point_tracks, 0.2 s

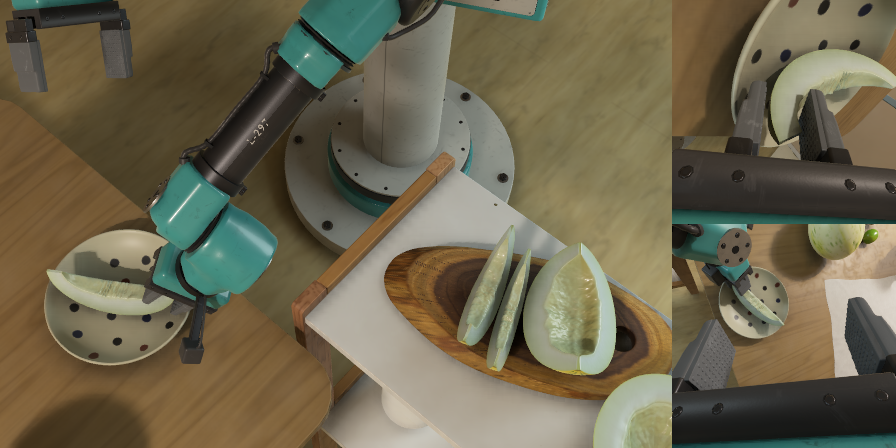R -274 -159 979, 9 96 26, -67 25 -70, 94. L -222 92 1214, -55 33 77, -82 -40 -42, 30. Camera 1123, -2 -49 -87
0: (56.7, -45.4, 0.948)
1: (120.7, 65.1, 1.019)
2: (27.4, 79.9, 0.939)
10: (206.4, 266.0, 1.122)
11: (148.3, 285.8, 1.203)
12: (182.5, 299.9, 1.224)

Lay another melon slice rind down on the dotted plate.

10: (217.0, 260.8, 1.102)
11: (152.4, 278.8, 1.180)
12: (195.9, 296.8, 1.207)
